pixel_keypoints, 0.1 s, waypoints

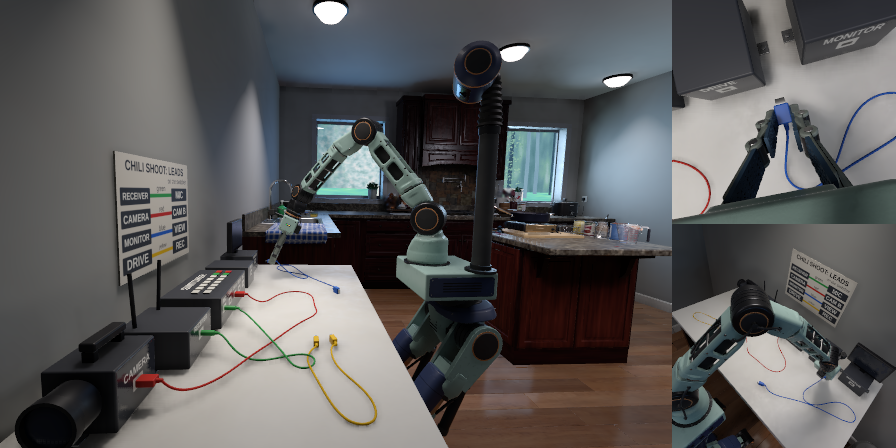R -251 136 1330, -42 90 7, -7 -11 99, 20. Base. Camera 352, 2 -100 -10

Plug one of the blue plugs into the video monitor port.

R447510561434549565436547555 B500500500
